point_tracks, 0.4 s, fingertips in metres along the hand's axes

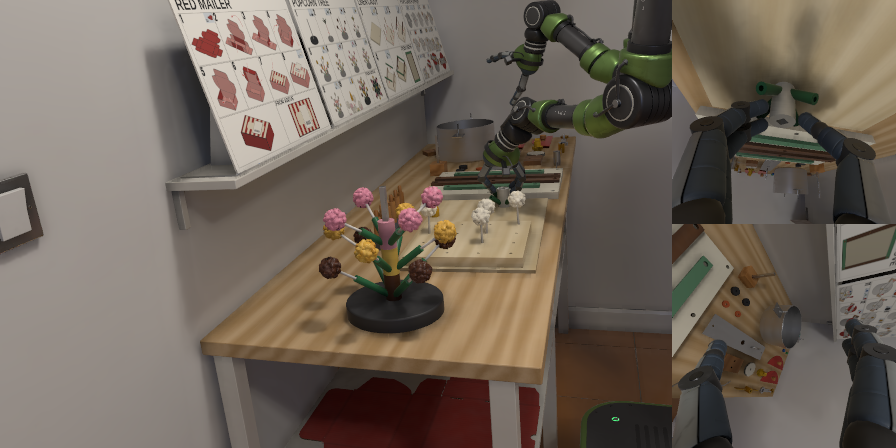R 507 -436 1918, -38 33 87, -37 -91 19, 126, tips 0 -75 146, 12 74 147, -12 74 147. L 441 -96 1680, 20 71 68, -97 6 23, 33, tips 0 25 145, 12 -25 146, -12 -25 146. Base. Camera 507, -12 -95 -29
0: (527.9, 56.8, 1.814)
1: (512.6, 100.0, 1.904)
2: (492.5, 58.1, 1.931)
3 thumb: (0.000, -0.075, 0.146)
4 index: (0.012, 0.074, 0.147)
5 middle: (-0.012, 0.074, 0.147)
10: (500.3, 151.3, 1.599)
11: (491.2, 187.5, 1.686)
12: (511.6, 186.1, 1.674)
13 thumb: (0.000, 0.025, 0.145)
14 index: (0.012, -0.025, 0.146)
15 middle: (-0.012, -0.025, 0.146)
base: (0.000, 0.000, 0.000)

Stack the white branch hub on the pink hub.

0: (527.9, 56.8, 1.813)
1: (512.7, 99.9, 1.904)
2: (492.5, 58.0, 1.931)
10: (500.3, 154.2, 1.601)
11: (491.5, 190.0, 1.689)
12: (511.1, 188.7, 1.677)
13 thumb: (0.000, 0.024, 0.146)
14 index: (0.012, -0.021, 0.146)
15 middle: (-0.012, -0.024, 0.147)
